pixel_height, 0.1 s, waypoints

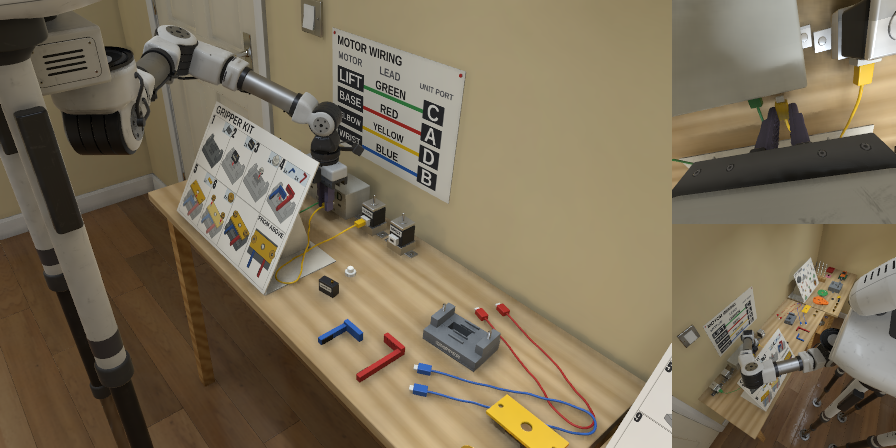R -26 716 1168, -1 100 0, 61 1 -79, 15. Base. Camera 766, 0 55 83, 100 0 0

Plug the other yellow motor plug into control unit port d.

R325204046500500500485 B500500500
